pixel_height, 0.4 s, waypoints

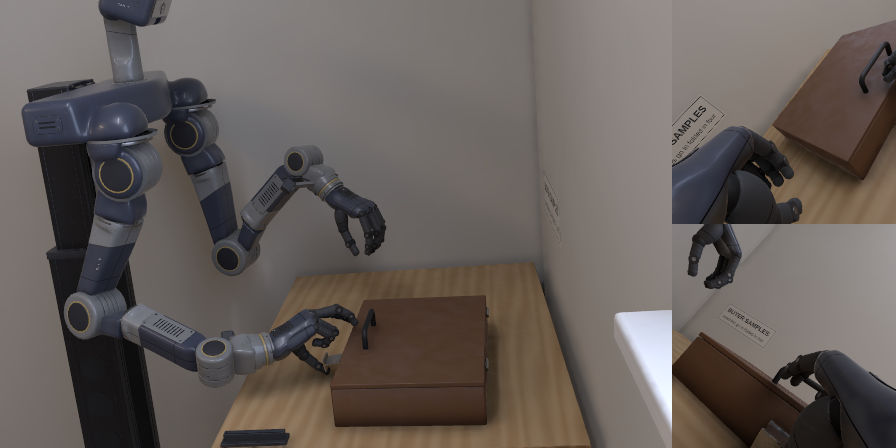R -63 637 1548, 77 58 28, 54 -82 20, 90, tips 16 -7 124, 24 98 125, 6 98 125, -10 40 66, -21 39 59. L 1 534 1805, 13 99 -10, -78 17 60, 20, tips 15 -29 124, 21 -65 125, 4 -64 125, -12 -65 121, -27 -67 109. Base. Camera 696, -3 25 97, 99 10 0

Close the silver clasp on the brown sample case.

R340328089500500499496t498505501i500499500m500500500r500500499l500500499 L361248163500500500501t500501500i500500500l500500500 B500500500
